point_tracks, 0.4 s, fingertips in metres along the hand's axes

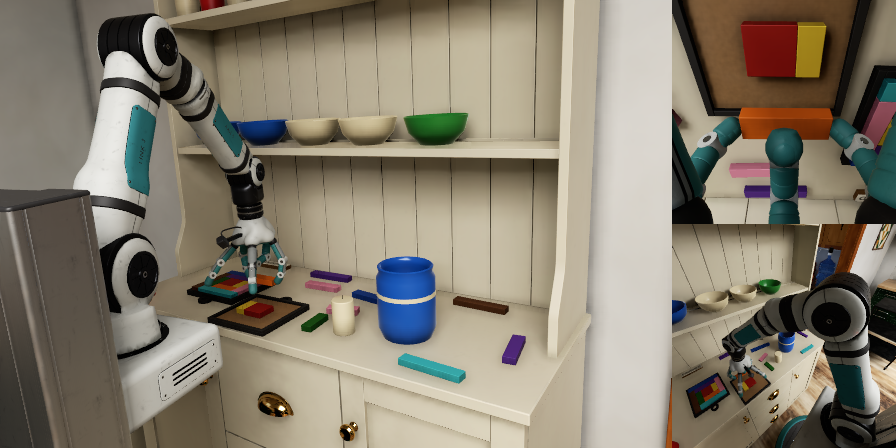R -181 126 1282, 9 96 26, -4 -26 96, 109, tips 0 -119 127, 111 -37 130, 27 39 148, 13 -17 93, -42 -13 149. Base. Camera 489, -6 -97 -23
0: (251.7, 227.7, 1.251)
1: (255.6, 286.5, 1.220)
2: (260.9, 267.0, 1.345)
3 thumb: (0.000, -0.119, 0.127)
4 index: (0.111, -0.037, 0.130)
5 middle: (0.027, 0.039, 0.148)
6 ring: (0.013, -0.017, 0.093)
7 little: (-0.042, -0.013, 0.149)
base: (0.000, 0.000, 0.000)

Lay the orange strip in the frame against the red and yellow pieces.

0: (252.9, 245.0, 1.260)
1: (257.2, 303.6, 1.231)
2: (262.1, 282.8, 1.353)
3 thumb: (0.000, -0.119, 0.128)
4 index: (0.111, -0.038, 0.130)
5 middle: (0.024, 0.036, 0.147)
7 little: (-0.039, -0.011, 0.147)
